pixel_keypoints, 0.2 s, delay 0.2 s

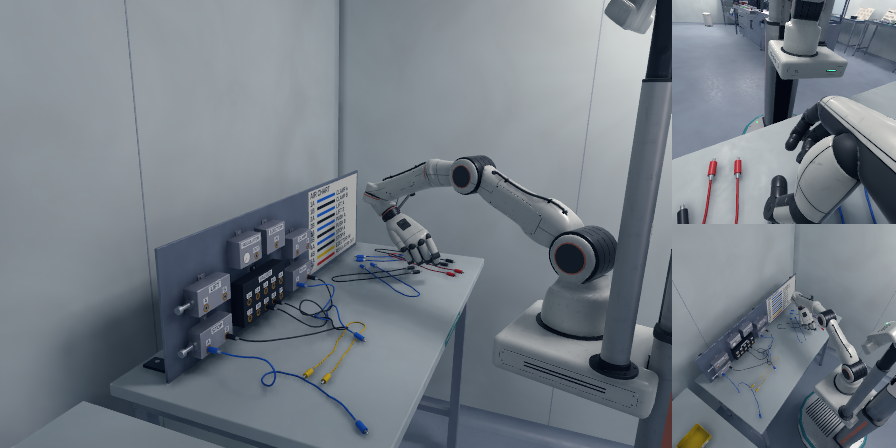R 313 130 1706, 46 82 35, 32 21 -92, 26, tips 24 33 155, 24 100 157, 9 62 105, -14 57 94, -30 55 85. Base. Camera 1471, 1 -97 -26

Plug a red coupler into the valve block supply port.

R585516520598556517603563517i500500500m500500499r500500500l500500500 B500500500
